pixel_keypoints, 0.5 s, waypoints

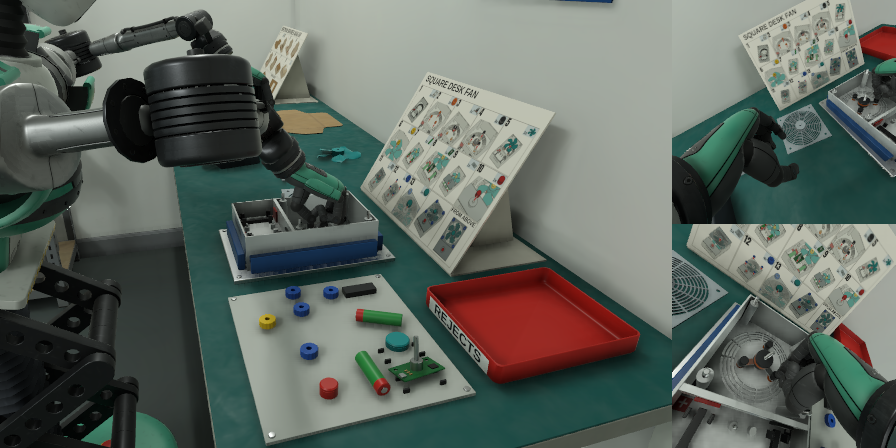R -25 11 920, -2 90 43, 97 -8 21, 0, tips 21 44 80, 18 46 124, 6 43 74, -10 41 66, -22 39 60. L -176 -222 1108, 5 99 13, -98 7 -20, 28, tips 15 -17 124, 15 -76 125, 7 -44 74, -10 -40 66, -21 -39 60. Base. Camera 433, 2 -91 -42

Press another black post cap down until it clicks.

R485430510478526509489524509t500500500i500504502m500500500r500499501l500500500 L413256501404344500430342501t500500500i500500500m500500499r500500500l500500500 B500500500
